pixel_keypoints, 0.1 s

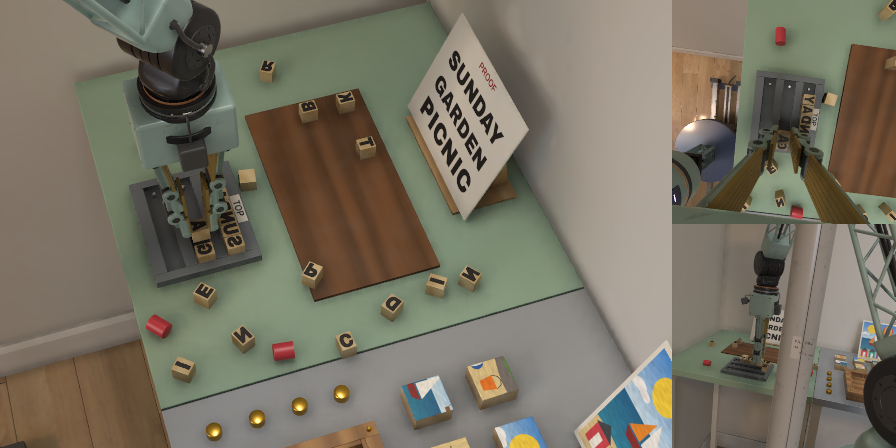R -185 -12 1487, -1 58 81, 95 -25 19, 23. Camera 1274, 1 -58 -81

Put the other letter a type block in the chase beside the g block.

R353413509350501509373492507
